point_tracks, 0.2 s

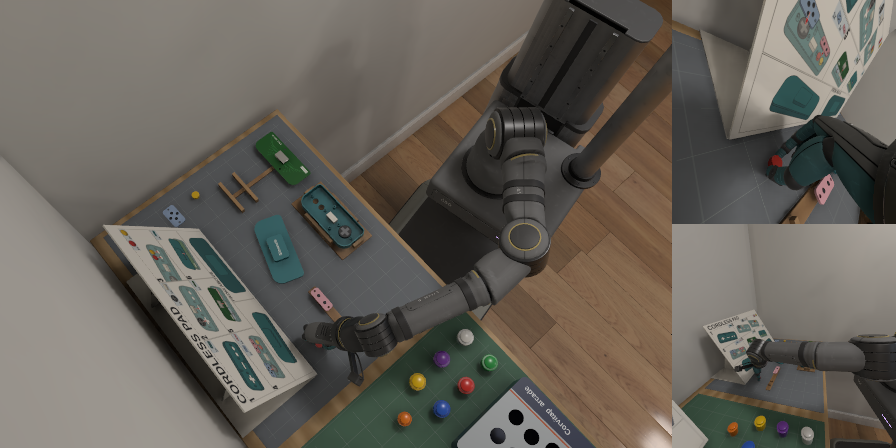R -37 248 1259, -3 38 93, -95 -31 10, 6, tips 13 24 104, 13 49 105, 5 37 61. Base. Camera 1275, 3 -38 -93
0: (317.2, 329.4, 1.147)
1: (323.1, 343.6, 1.257)
2: (311.1, 339.5, 1.260)
3: (0.013, 0.024, 0.104)
4: (0.013, 0.049, 0.105)
5: (0.005, 0.037, 0.061)
base: (0.000, 0.000, 0.000)

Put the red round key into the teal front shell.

0: (317.2, 329.2, 1.147)
1: (321.6, 343.0, 1.257)
2: (312.6, 339.8, 1.259)
3: (0.014, 0.036, 0.101)
4: (0.015, 0.039, 0.101)
5: (0.005, 0.037, 0.058)
